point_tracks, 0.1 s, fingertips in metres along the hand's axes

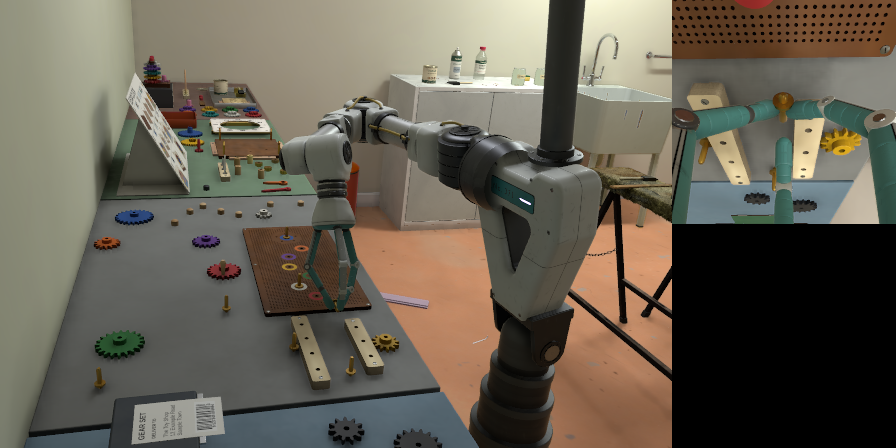R 2 153 1186, 4 100 -6, 96 -6 -29, 19, tips 0 -11 201, 7 4 199, -24 14 200. Base. Camera 625, 6 -93 -37
0: (333.3, 239.9, 1.193)
1: (326.3, 302.0, 1.192)
2: (345.5, 301.6, 1.181)
3 thumb: (0.000, -0.011, 0.201)
4 index: (0.007, 0.004, 0.199)
5 middle: (-0.024, 0.014, 0.200)
base: (0.000, 0.000, 0.000)

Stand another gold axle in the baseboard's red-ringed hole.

0: (324.4, 224.5, 1.175)
1: (317.5, 287.4, 1.174)
2: (334.9, 287.1, 1.163)
3 thumb: (0.000, -0.008, 0.200)
4 index: (0.005, 0.000, 0.198)
5 middle: (-0.025, 0.014, 0.200)
